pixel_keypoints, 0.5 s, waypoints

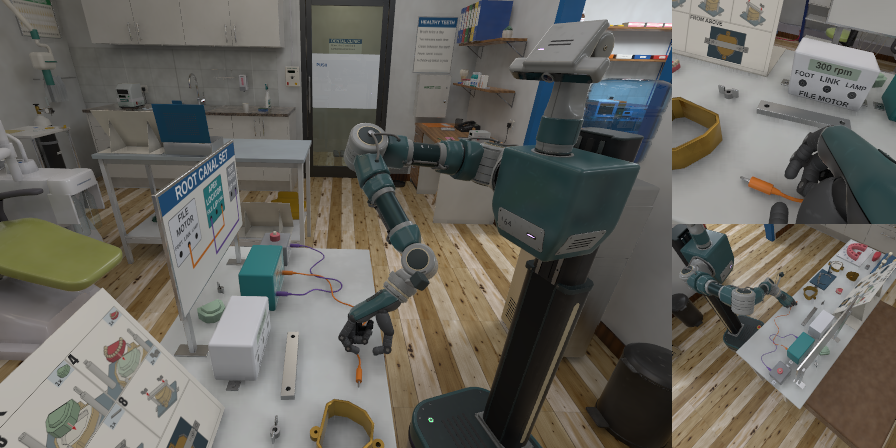R 61 269 693, -5 100 -3, -100 -5 5, 14, tips 17 27 106, 17 67 108, 6 43 74, -10 40 66, -21 39 60. Base. Camera 1424, 2 -90 -43

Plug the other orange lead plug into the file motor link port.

R524637492532728490512725491t500500500i500500500m500500500r500500499l500500500 B500500500
